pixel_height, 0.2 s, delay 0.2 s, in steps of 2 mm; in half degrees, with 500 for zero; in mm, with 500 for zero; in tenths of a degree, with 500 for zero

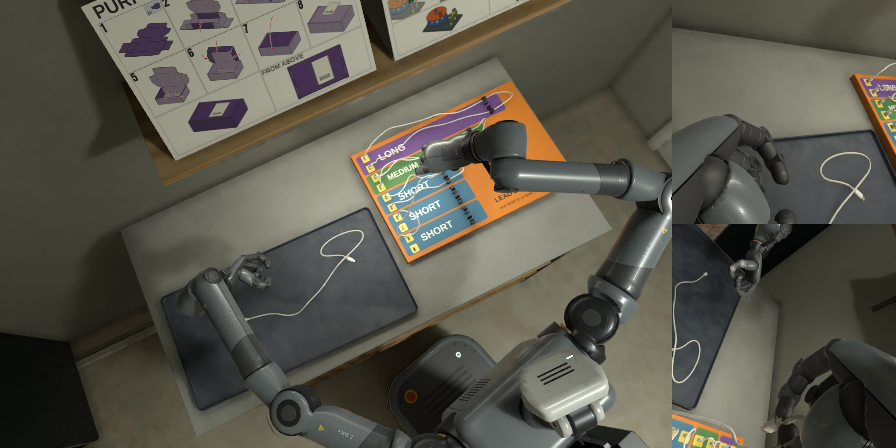R 160 1137 476, -8 95 29, -99 -5 -11, 0, tips 15 38 108, 25 54 109, 6 45 64, -14 43 57. L -245 1365 276, 86 51 -7, 24 -50 -83, 11, tips 17 -27 107, 26 -65 109, 6 -44 75, -13 -40 67. Base. Camera 1508, -5 96 29, 100 5 0

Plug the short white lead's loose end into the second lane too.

R476143177505501495500t505517490i499485489m500500500r500500500 L277270070504503501499t500501500i500500500m500500500r500500500 B500500500
